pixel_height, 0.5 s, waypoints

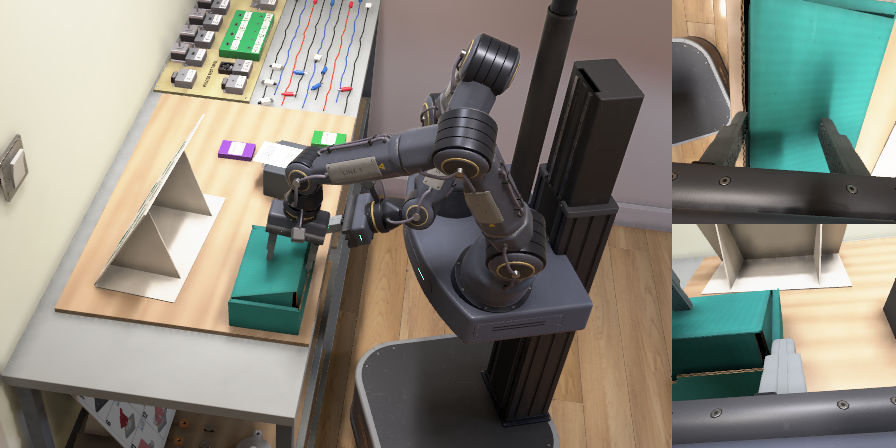R 25 1237 1372, -91 39 13, 14 1 99, 0. L -22 1221 1264, -13 99 2, -98 -14 14, 67. Base. Camera 1330, 4 67 75, 100 -6 0

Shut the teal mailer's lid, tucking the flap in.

R314229087500500498500 L290261100498500487499 B500500500
